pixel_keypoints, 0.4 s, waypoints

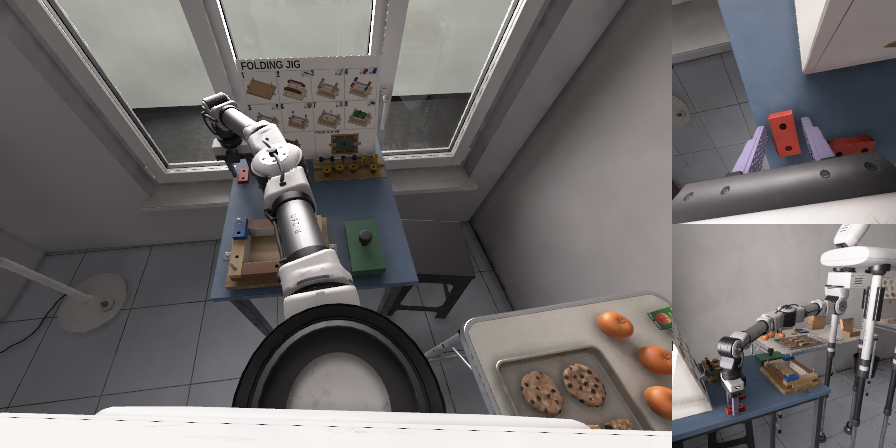R -307 -172 859, 0 58 82, 99 -10 7, 48. Base. Head 1 55. Camera 620, 0 -58 -82

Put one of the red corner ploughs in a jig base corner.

R396377499402422501413420498 B500500500
